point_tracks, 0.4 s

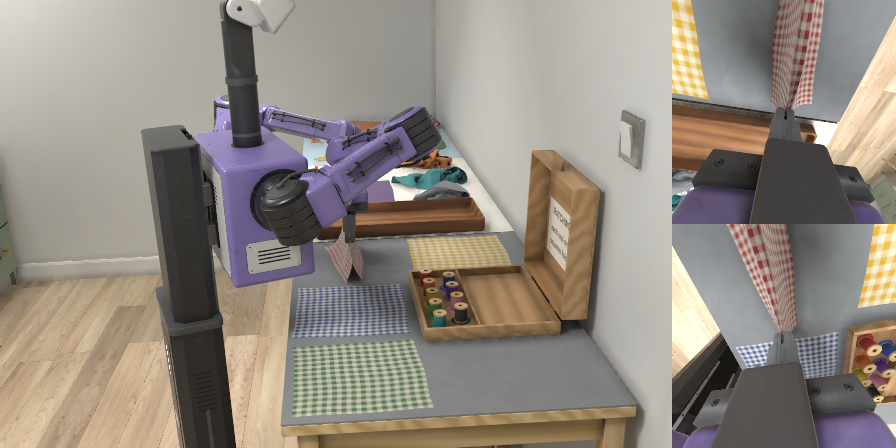R 34 31 1837, 6 94 34, 100 -6 -1, 2. L 31 -33 2015, 5 94 34, -100 5 1, 2. Base. Camera 762, -5 -94 -34
0: (346.4, 189.1, 1.796)
1: (344.4, 235.9, 1.837)
2: (353.4, 235.4, 1.837)
10: (344.6, 167.9, 1.973)
11: (342.5, 210.9, 2.015)
12: (350.5, 210.5, 2.015)
base: (0.000, 0.000, 0.000)

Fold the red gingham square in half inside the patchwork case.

0: (350.7, 168.1, 1.777)
1: (348.8, 215.9, 1.817)
2: (357.5, 215.5, 1.817)
10: (348.7, 148.6, 1.954)
11: (346.7, 192.5, 1.995)
12: (354.2, 192.1, 1.995)
